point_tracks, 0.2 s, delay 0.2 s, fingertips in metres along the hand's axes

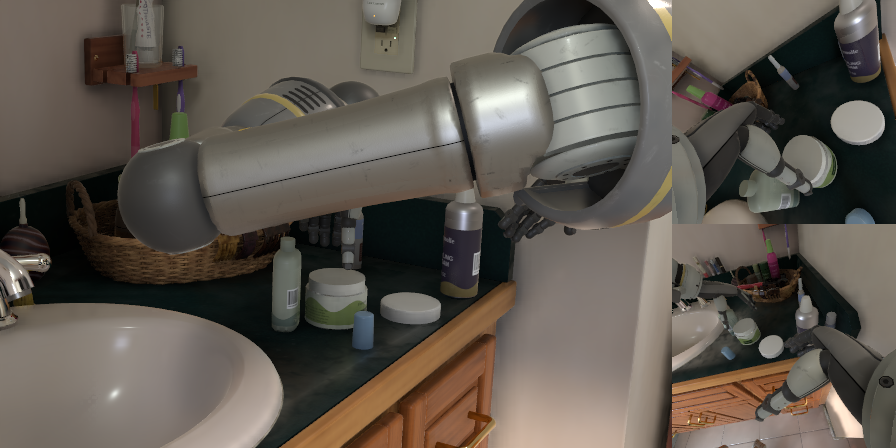R 237 2 1311, -53 76 -37, -60 -3 80, 81, tips 13 -10 103, 18 89 104, 3 90 105, -11 90 102, -24 88 86. L 4 29 1325, -4 96 26, 18 27 -95, 81, tips 13 9 104, 18 -87 105, 3 -88 105, -10 -89 102, -23 -87 86. Camera 1318, 4 -96 -26
0: (583.2, 149.0, 1.355)
1: (570.1, 226.4, 1.271)
2: (506.1, 223.4, 1.352)
3 thumb: (0.013, -0.010, 0.103)
4 index: (0.018, 0.089, 0.104)
5 middle: (0.003, 0.090, 0.105)
6 ring: (-0.011, 0.090, 0.102)
7 little: (-0.024, 0.088, 0.086)
10: (342.7, 148.3, 1.293)
11: (347.0, 260.5, 1.277)
12: (331.1, 236.1, 1.373)
13 thumb: (0.013, 0.009, 0.104)
14 index: (0.018, -0.087, 0.105)
15 middle: (0.003, -0.088, 0.105)
16 ring: (-0.010, -0.089, 0.102)
17 little: (-0.023, -0.087, 0.086)

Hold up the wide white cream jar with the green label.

0: (583.3, 149.1, 1.356)
1: (570.1, 226.5, 1.271)
2: (506.1, 223.4, 1.352)
10: (343.0, 148.9, 1.286)
11: (344.5, 261.8, 1.270)
12: (334.0, 237.0, 1.366)
14 index: (0.018, -0.088, 0.105)
16 ring: (-0.011, -0.089, 0.102)
17 little: (-0.024, -0.087, 0.086)
